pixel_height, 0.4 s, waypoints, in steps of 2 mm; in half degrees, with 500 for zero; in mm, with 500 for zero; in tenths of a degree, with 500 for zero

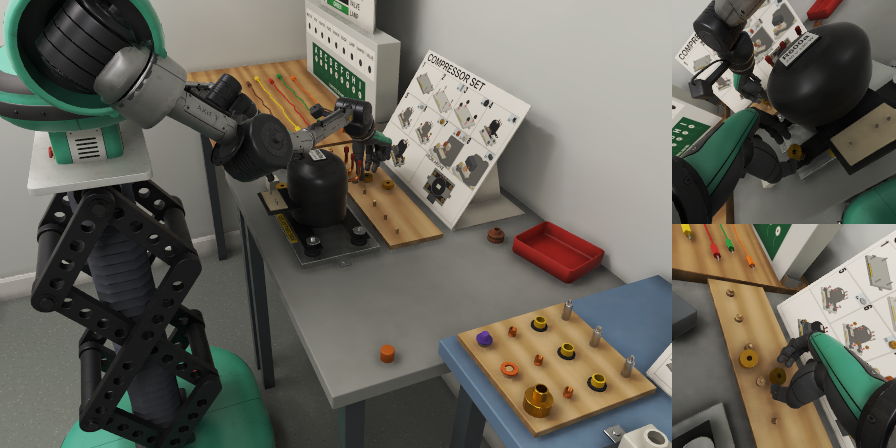R 70 645 1227, 0 100 0, 48 0 88, 35, tips 15 22 124, 24 72 125, 6 72 125, -10 40 66, -21 39 60. L -126 598 1121, 0 100 0, -96 0 -29, 31, tips 16 -24 124, 24 -70 126, 6 -70 125, -10 -40 66, -22 -40 59. Base. Camera 1485, 0 55 84, 100 1 0

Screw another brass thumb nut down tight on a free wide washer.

R365174414500500500487t500507500i500493500m501493500r500500500l500500500 L280174443500501501499t500500500i500500500m500501500r500500500l501500500 B500500500
